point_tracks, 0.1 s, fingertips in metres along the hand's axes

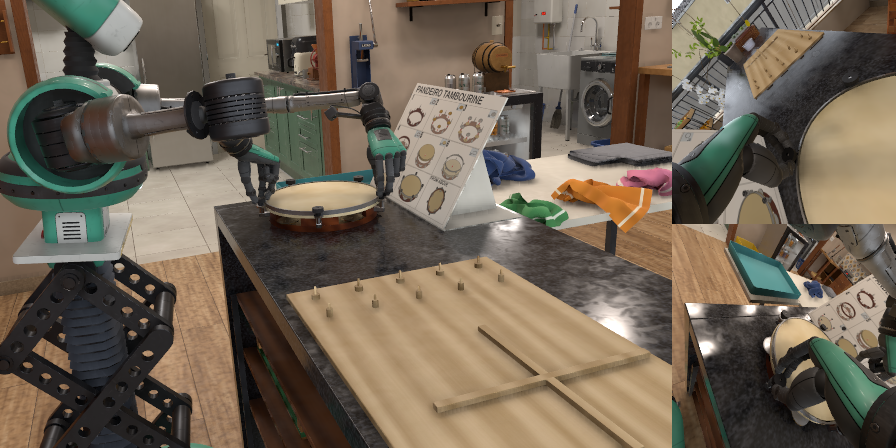R -174 -65 1488, 9 94 33, 57 -32 76, 16, tips 16 31 124, 24 61 125, 7 63 125, -10 43 56, -22 42 51. L 103 -80 1476, 6 96 26, -22 -24 95, 17, tips 15 -32 124, 24 -64 125, 6 -63 125, -10 -43 56, -22 -42 51. Base. Camera 444, -6 -95 -30
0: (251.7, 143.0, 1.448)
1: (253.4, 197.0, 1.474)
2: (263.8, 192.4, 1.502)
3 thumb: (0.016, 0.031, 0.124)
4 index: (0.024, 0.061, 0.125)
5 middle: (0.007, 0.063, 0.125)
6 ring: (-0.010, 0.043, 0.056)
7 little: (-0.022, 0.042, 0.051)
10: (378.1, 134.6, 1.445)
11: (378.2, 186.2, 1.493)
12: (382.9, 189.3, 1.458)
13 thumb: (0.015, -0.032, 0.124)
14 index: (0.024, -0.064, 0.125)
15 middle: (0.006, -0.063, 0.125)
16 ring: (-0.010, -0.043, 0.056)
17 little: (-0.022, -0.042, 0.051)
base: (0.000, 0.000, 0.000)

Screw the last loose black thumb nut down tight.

0: (251.9, 142.7, 1.448)
1: (255.8, 195.8, 1.479)
2: (261.9, 193.1, 1.495)
3 thumb: (0.016, 0.045, 0.120)
4 index: (0.023, 0.055, 0.123)
5 middle: (0.006, 0.056, 0.122)
6 ring: (-0.010, 0.042, 0.056)
10: (378.0, 134.1, 1.445)
11: (379.0, 186.3, 1.487)
12: (381.8, 188.1, 1.466)
13 thumb: (0.015, -0.036, 0.123)
14 index: (0.023, -0.061, 0.125)
15 middle: (0.006, -0.062, 0.124)
16 ring: (-0.011, -0.044, 0.055)
